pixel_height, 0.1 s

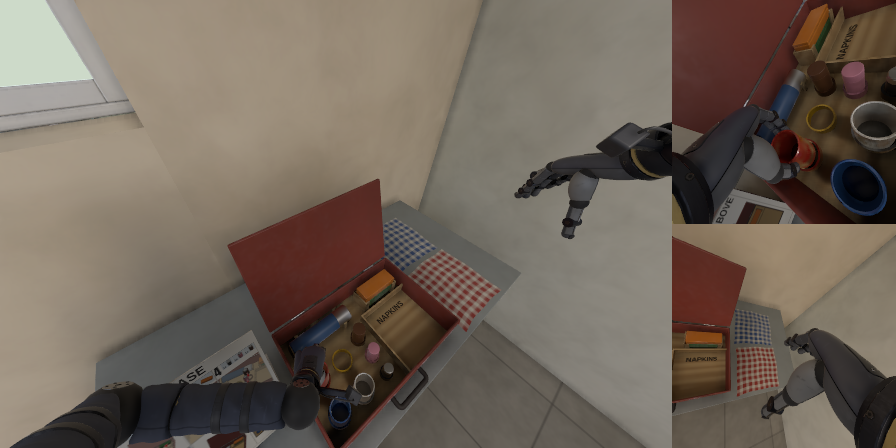R 394 264 335, 0 100 0, -5 0 100, 96, tips 15 -12 123, 21 106 124, 4 106 125, -13 107 122, -28 104 102. L -49 725 193, 1 100 0, -1 0 -100, 48, tips 15 -14 124, 24 -76 126, 7 -77 125, -10 -43 56, -22 -42 51. Base. Head -3 42. Camera 827, 0 67 75, 100 0 0

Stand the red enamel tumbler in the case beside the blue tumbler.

R542209564t500500500 L317371098500500499485t501480497i499510498m500510497r500500500l500500500 B500500500
